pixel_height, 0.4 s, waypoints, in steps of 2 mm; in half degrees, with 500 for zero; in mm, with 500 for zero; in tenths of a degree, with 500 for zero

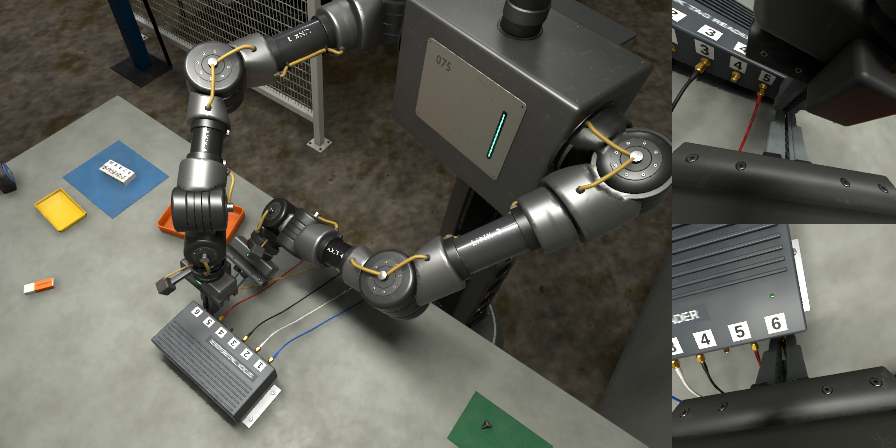R -259 887 432, -14 98 -13, -78 -3 62, 8. L -240 887 454, -64 48 -60, -76 -26 60, 2. Base. Camera 1786, 0 81 59, 100 0 0

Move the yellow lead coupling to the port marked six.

R209304449466501458492 L220295450500501499499 B500500500
